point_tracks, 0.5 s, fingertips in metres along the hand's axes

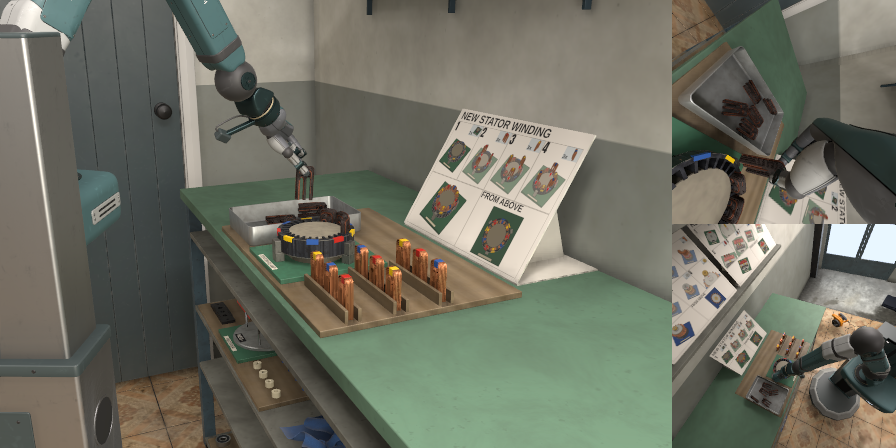R -63 -110 1334, 60 79 14, 5 -21 98, 0, tips 16 37 123, 16 57 124, 7 44 63. Base. Camera 462, -1 -96 -29
0: (267.1, 119.9, 1.318)
1: (303.1, 169.0, 1.325)
2: (304.1, 167.7, 1.344)
3 thumb: (0.016, 0.037, 0.123)
4 index: (0.016, 0.057, 0.124)
5 middle: (0.007, 0.044, 0.063)
base: (0.000, 0.000, 0.000)

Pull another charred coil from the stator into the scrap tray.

0: (293.1, 108.5, 1.435)
1: (299.0, 161.7, 1.411)
2: (300.7, 163.5, 1.431)
3 thumb: (0.021, 0.071, 0.105)
4 index: (0.023, 0.026, 0.106)
